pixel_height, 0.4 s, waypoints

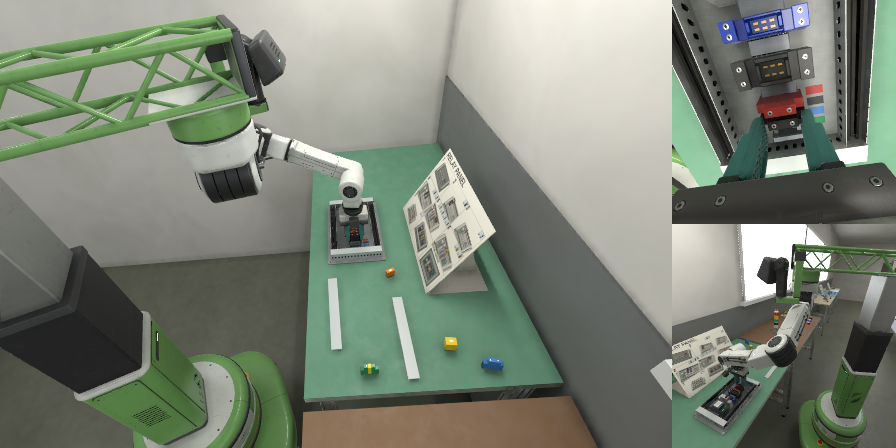R -3 826 822, 0 100 0, 100 0 3, 38. Base. Camera 877, -6 68 73, 100 9 0

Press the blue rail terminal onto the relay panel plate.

R358233082500501500500 B500500500
